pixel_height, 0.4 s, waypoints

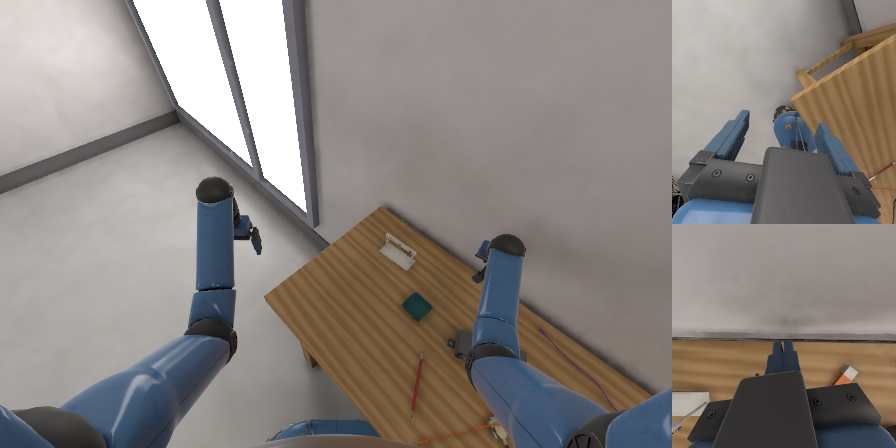R 492 797 503, 29 87 41, 81 1 -59, 3. L -272 688 470, 0 100 0, 100 0 0, 94. Base. Camera 909, 0 77 63, 100 0 0

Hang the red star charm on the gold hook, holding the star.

R483265069500500500504 L243256178 B500500500
